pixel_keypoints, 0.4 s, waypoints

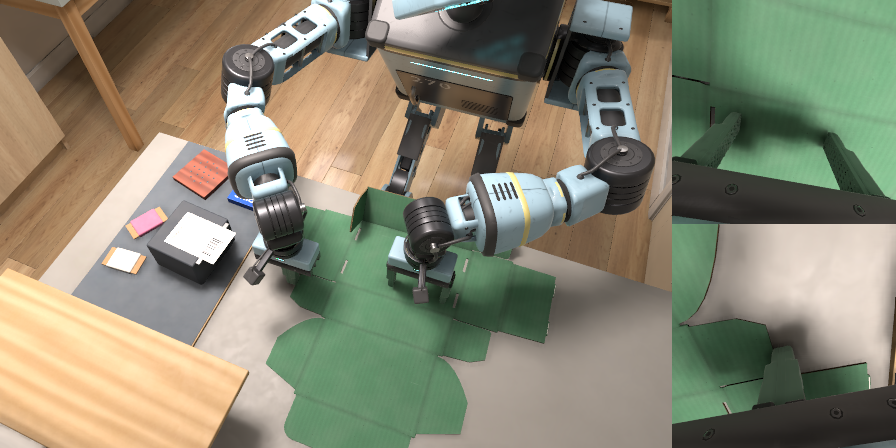R -84 103 1059, 5 56 83, -93 -28 24, 0. L 154 121 1031, 4 56 82, -93 -28 24, 90. Base. Camera 941, -5 -56 -83

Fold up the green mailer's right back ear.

R449526490462578491452573491 L585551510552583511609612509 B500500500
